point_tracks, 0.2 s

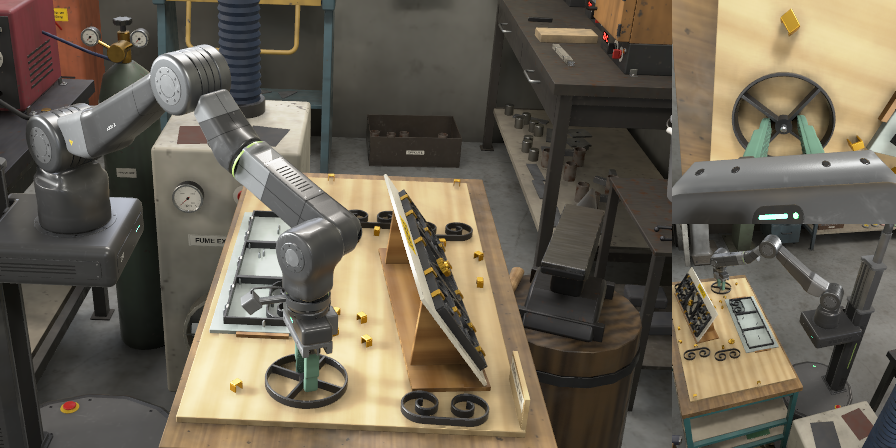R -46 238 1394, -3 90 44, -32 -42 85, 35. Base. Camera 858, 3 -90 -44
0: (306.5, 309.1, 1.342)
1: (310.7, 384.4, 1.371)
2: (300.7, 364.6, 1.418)
base: (0.000, 0.000, 0.000)

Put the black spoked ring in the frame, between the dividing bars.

0: (306.2, 309.2, 1.342)
1: (308.4, 380.5, 1.380)
2: (302.4, 368.6, 1.408)
